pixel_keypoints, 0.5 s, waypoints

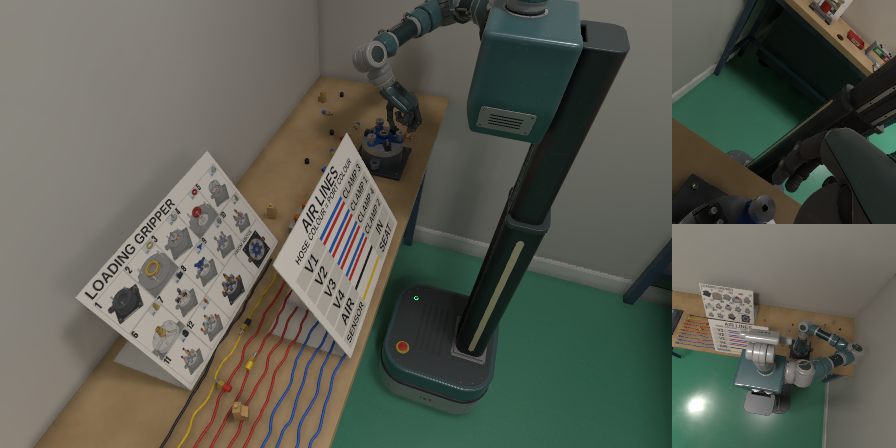R 190 -288 1278, -1 68 73, 94 25 -23, 36, tips 15 21 125, 23 71 125, 6 73 125, -10 40 66, -22 39 60. Base. Camera 884, 0 -68 -73

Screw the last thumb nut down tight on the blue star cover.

R568300506555352504571357506t500502501i500499499m500498500r499500500l500500499 B500500500
